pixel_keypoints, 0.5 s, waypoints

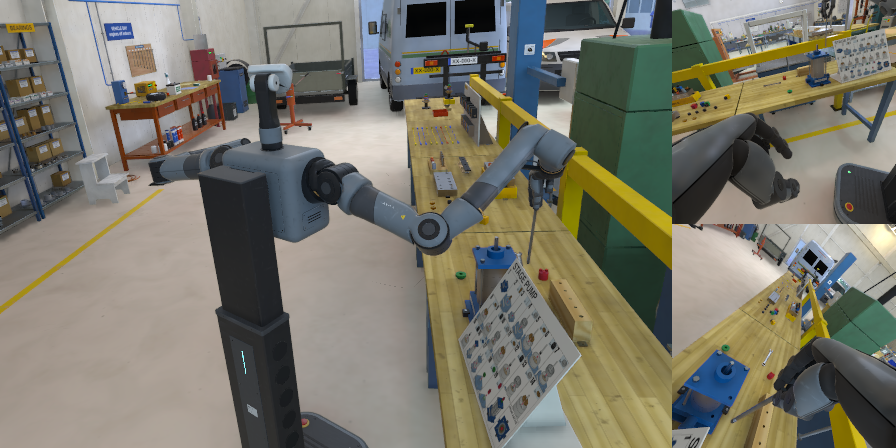R 548 -56 1356, 10 88 47, 22 -48 85, 2, tips 17 39 124, 24 56 124, 6 57 125, -14 42 56. L -277 -91 1978, 7 100 -5, -100 7 1, 15, tips 17 -24 124, 25 -69 125, 6 -44 75, -13 -40 67. Base. Camera 933, -7 -92 -38

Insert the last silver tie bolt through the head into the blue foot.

R679399546677459548675456542t504531485i499485493m500483491r500499500 L429420500425465500436464500t500500500i500500500m500500500r500500500 B500500500
